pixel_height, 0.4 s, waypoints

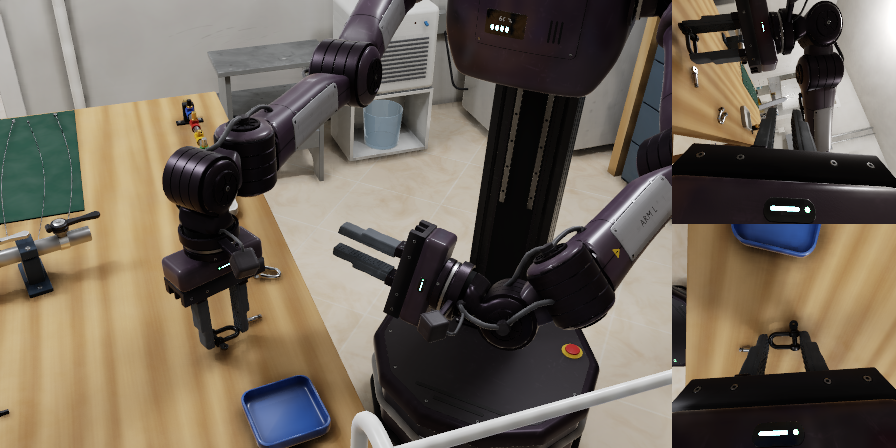R -132 636 667, 5 99 -9, -77 -1 -64, 39. L 21 528 708, -88 -14 46, 23 -96 16, 19. Camera 665, 1 58 82, 100 -1 0

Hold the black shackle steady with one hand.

R224279091471496524490 L347240137
